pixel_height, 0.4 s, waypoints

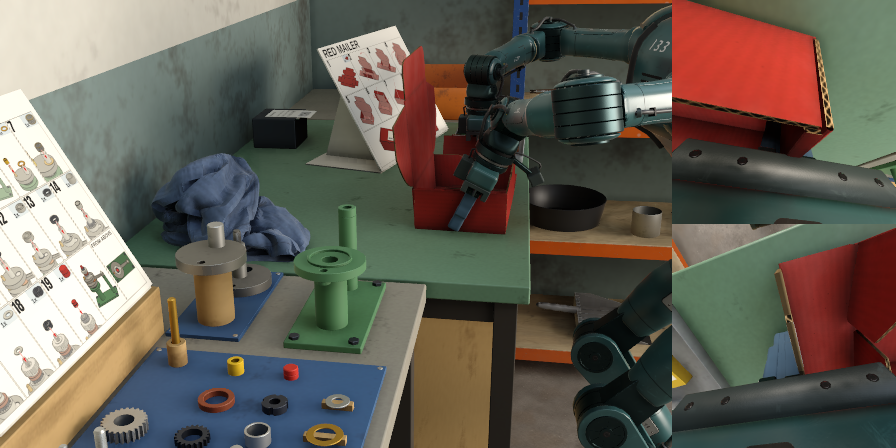R 290 503 1693, 0 100 1, -27 1 -96, 0. L 199 505 1375, -42 90 11, -26 0 -97, 9. Base. Camera 523, -1 34 94, 100 3 0

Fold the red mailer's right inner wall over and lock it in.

R477156050474499508500 L455226008501500502496 B500500500
